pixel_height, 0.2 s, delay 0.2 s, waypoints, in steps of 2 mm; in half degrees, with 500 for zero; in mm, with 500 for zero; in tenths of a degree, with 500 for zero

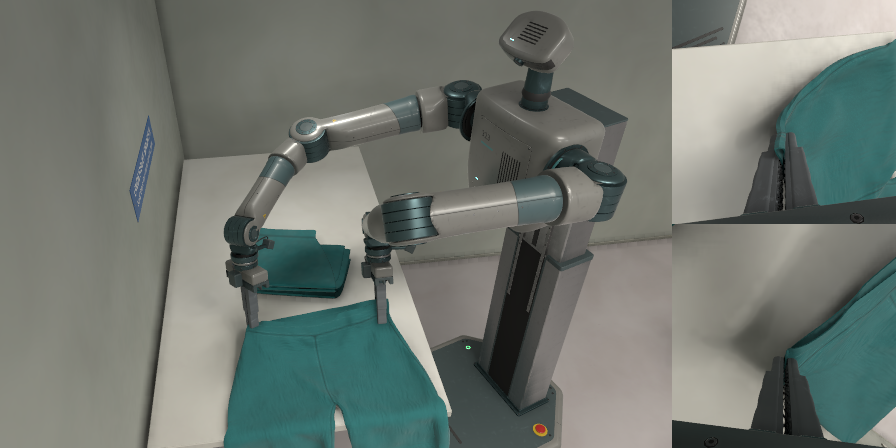R -228 1130 1070, 4 97 -26, 66 -22 -71, 3. L 114 1140 1091, 5 93 -37, 13 -37 -92, 4. Base. Camera 2007, 0 60 80, 100 1 0

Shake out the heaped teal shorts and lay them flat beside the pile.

R251320438500500500501 L380317434501500500501 B500501500
